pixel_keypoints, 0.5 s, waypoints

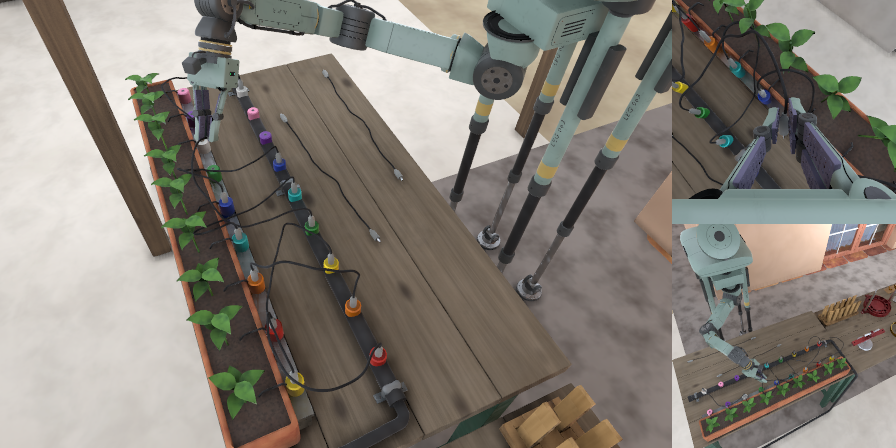R -258 -187 973, -16 94 31, -93 -25 27, 11. Base. Camera 841, 0 -63 -78

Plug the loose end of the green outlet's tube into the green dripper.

R374269500373362500365359497 B500500500
